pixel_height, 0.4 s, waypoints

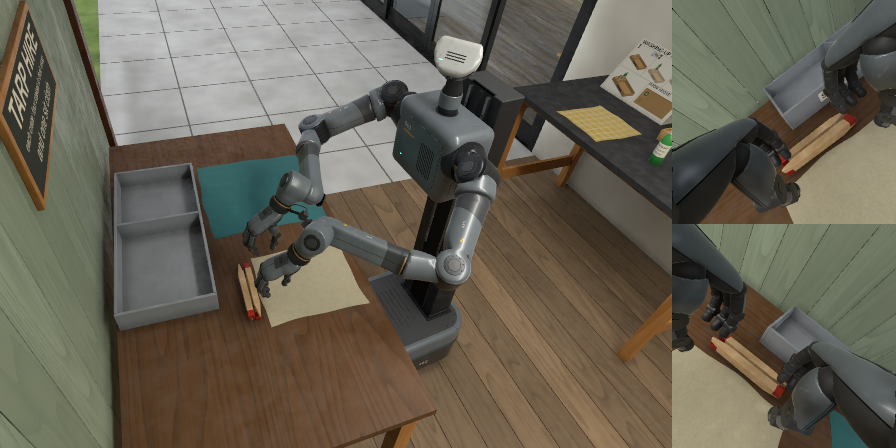R -146 1019 954, 3 100 -5, -92 0 -39, 34, tips 17 22 124, 26 72 125, 6 72 124, -15 72 121. L -100 1020 821, -1 100 7, 97 -1 26, 34, tips 17 -21 123, 26 -72 125, 6 -72 125, -15 -73 121. Base. Camera 1129, 5 69 72, 100 -7 0

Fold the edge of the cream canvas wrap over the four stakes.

R265266018500500500499t500500500i500500500m500500500r500500500 L275302017500501500499t500500500i500500500m500500500r500500500 B500500500
